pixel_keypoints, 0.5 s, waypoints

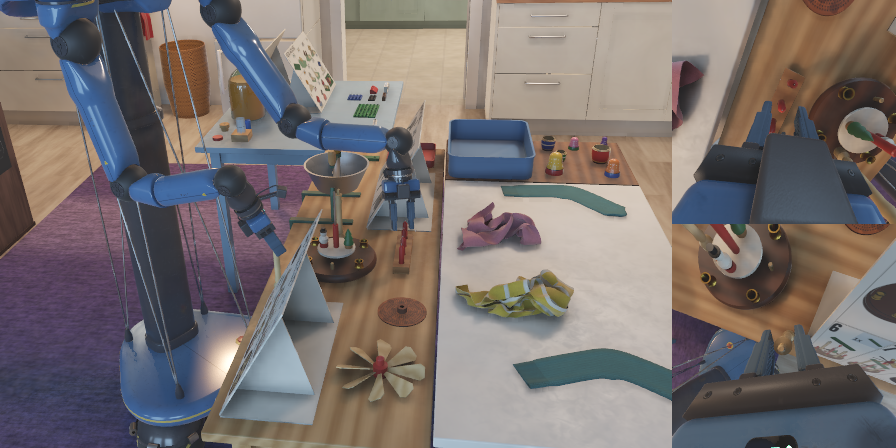R -148 56 1739, 44 70 56, 36 43 -83, 30. L 178 2 1853, 7 98 20, -99 9 -7, 35. Base. Camera 999, -4 -88 -47

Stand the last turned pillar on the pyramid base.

R418475498441522494445530503 L563434500 B500500500
